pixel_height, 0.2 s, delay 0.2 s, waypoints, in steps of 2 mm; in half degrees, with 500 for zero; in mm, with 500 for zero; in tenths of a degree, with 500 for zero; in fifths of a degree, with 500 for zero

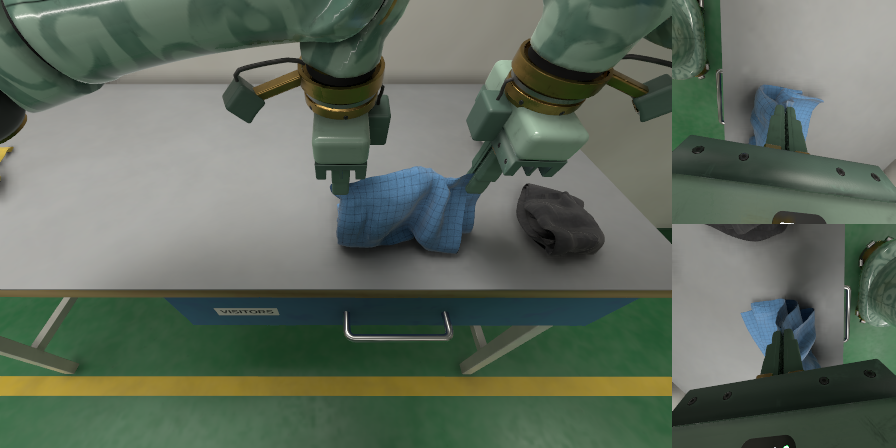R 177 231 264, -3 99 16, -2 16 -99, 3. L 6 233 264, 1 98 17, 1 -17 98, 2. Base. Head 0 50. Camera 484, 0 77 64, 100 0 0

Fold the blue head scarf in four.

R474213112497498499497 L340215111496500501498 B500500500 E500498
